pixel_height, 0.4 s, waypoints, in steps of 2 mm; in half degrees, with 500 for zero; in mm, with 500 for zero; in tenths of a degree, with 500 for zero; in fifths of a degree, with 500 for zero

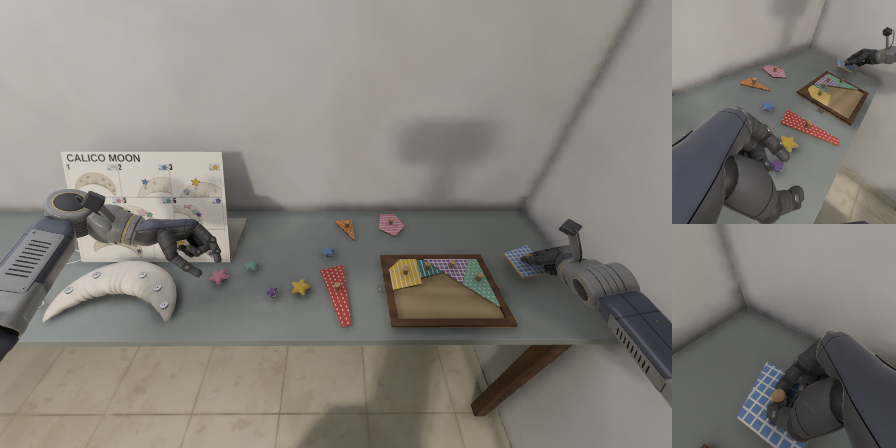R 501 534 476, -29 72 63, 91 0 42, 5, tips 15 32 124, 16 59 126, 6 44 72, -10 40 64, -22 39 58. L -262 427 364, 62 63 -47, -60 0 -80, 17, tips 15 -24 124, 15 -69 125, 6 -44 74, -10 -40 66, -22 -39 59. Base. Head 0 41. Camera 1359, 0 66 75, 100 0 0

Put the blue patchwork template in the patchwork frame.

R484261431500505500496t500503500i500498499m500500500r500500500l500500500 L205263466500500500499t500500500i500500500m500500500r500500500l500500500 B500500500 E500500
